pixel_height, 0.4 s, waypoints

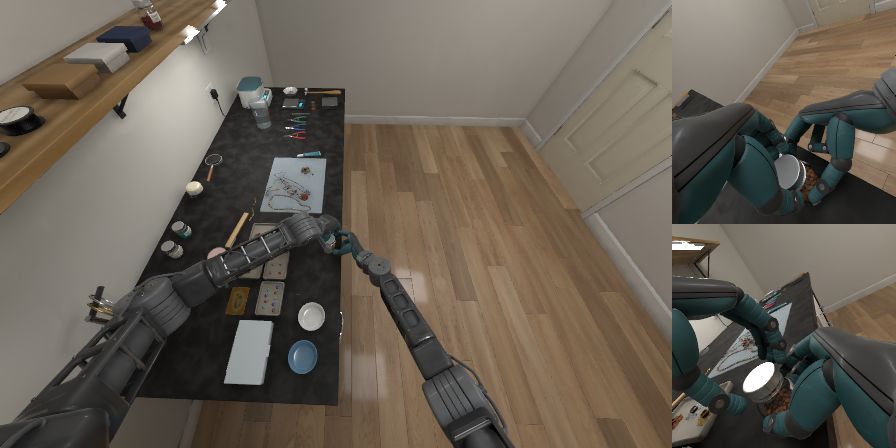R -17 744 406, -89 42 20, 22 -1 98, 41, tips 15 14 125, 24 70 125, 5 70 125, -10 43 56. L -23 704 400, 0 100 1, -53 0 -85, 49, tips 15 -15 124, 21 -78 125, 4 -79 125, -12 -79 122. Base. Head 13 57. Camera 771, 0 84 55, 100 0 0

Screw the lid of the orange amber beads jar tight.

R331242025499500499486t503543486i497478493m500479492r500499500 L329237071500408499501t500500500m500500500r500500500 B500500500
